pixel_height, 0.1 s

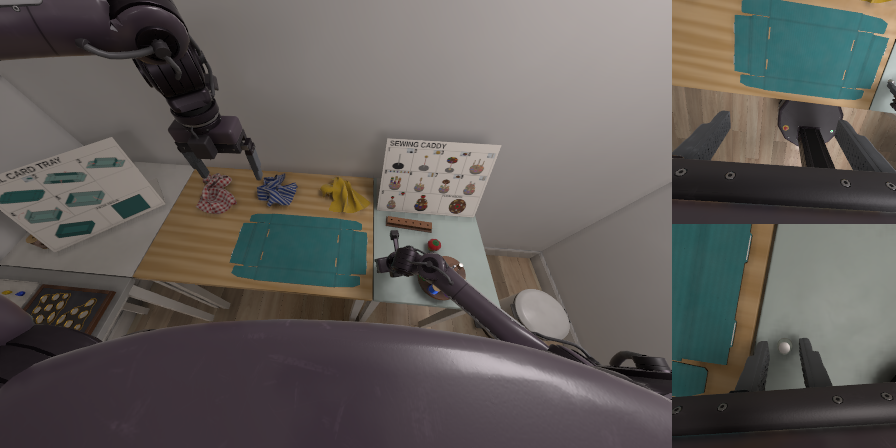R 182 783 306, -6 94 34, 98 0 19, 31. L -229 358 350, 0 100 0, 100 0 -5, 110. Base. Camera 821, 0 85 52, 100 0 0

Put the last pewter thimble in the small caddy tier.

R384264024500500500469 L230172463 B500500500
